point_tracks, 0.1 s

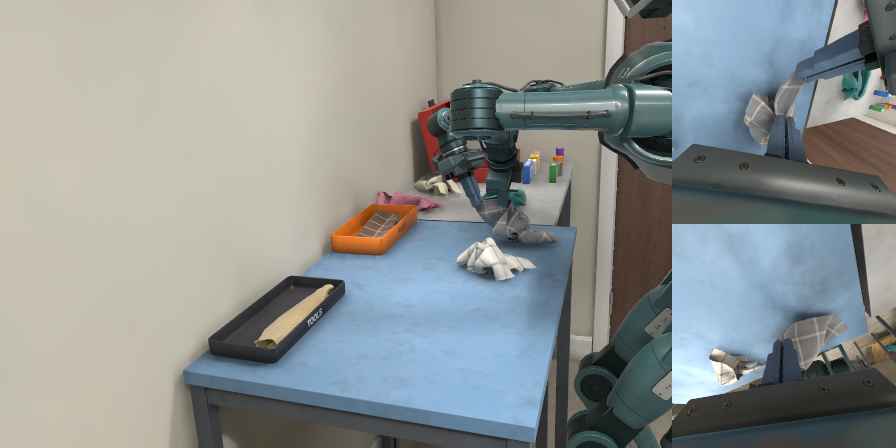R 341 -55 1565, 38 92 -6, 73 -26 63, 2. L 389 -57 1501, 22 64 74, 36 -76 55, 2. Base. Camera 499, -7 -96 -28
0: (456.2, 155.1, 1.573)
1: (473.1, 201.4, 1.558)
2: (478.4, 199.2, 1.572)
10: (500.5, 161.8, 1.412)
11: (503.3, 195.0, 1.507)
12: (501.3, 201.9, 1.495)
base: (0.000, 0.000, 0.000)

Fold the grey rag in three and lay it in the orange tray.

0: (455.9, 140.8, 1.571)
1: (471.1, 187.5, 1.556)
2: (476.7, 185.7, 1.567)
10: (495.3, 146.7, 1.406)
11: (500.2, 182.3, 1.496)
12: (497.0, 188.3, 1.486)
